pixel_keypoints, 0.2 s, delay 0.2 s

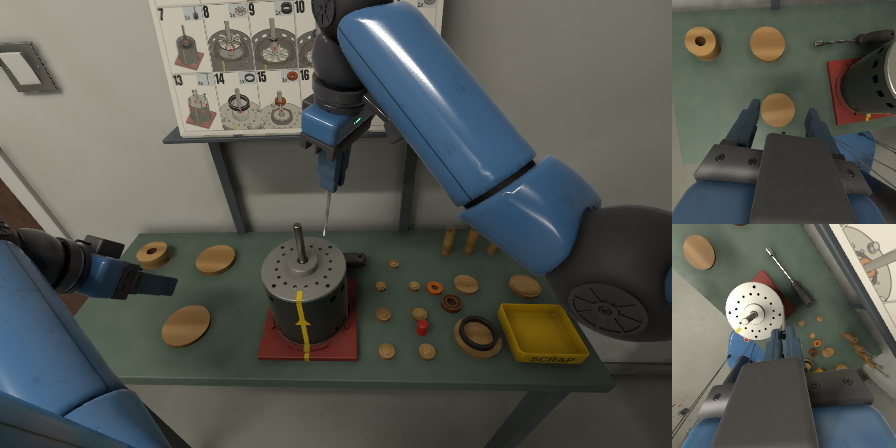R -6 -67 464, -10 63 77, 55 -61 57, 9. L -302 92 507, 24 28 93, 94 18 -29, 66. Base. Camera 1314, -5 -77 -64

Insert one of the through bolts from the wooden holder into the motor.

R428302534436428513445420502 B500500500
